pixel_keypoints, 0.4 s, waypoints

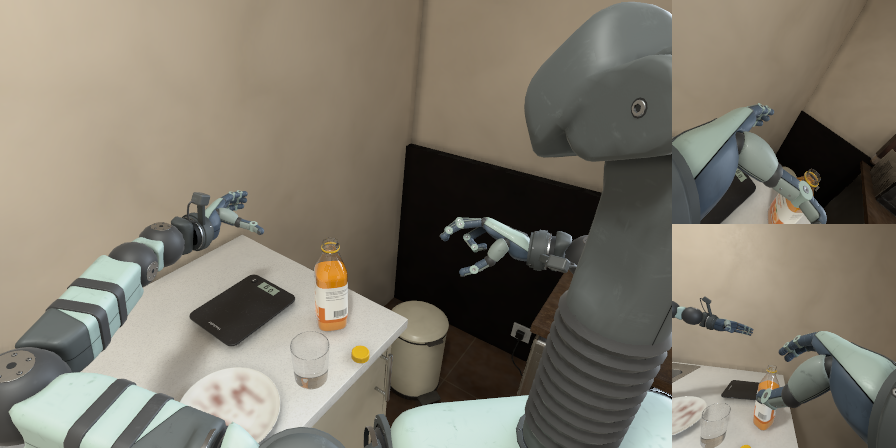R 206 49 763, -85 47 26, -36 -85 38, 56, tips 13 5 105, 19 74 105, 5 74 105, -8 34 55. L -150 -22 852, 90 2 43, 37 49 -79, 81, tips 13 31 89, 18 -110 90, 3 -111 91, -11 -111 87. Camera 764, 0 -86 -51

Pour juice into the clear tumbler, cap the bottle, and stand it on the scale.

R658499505613586528589536512t500500500i500500500m500500500r500499501 L375514609434548584433509582t499500500i500500500m500500500r500500500
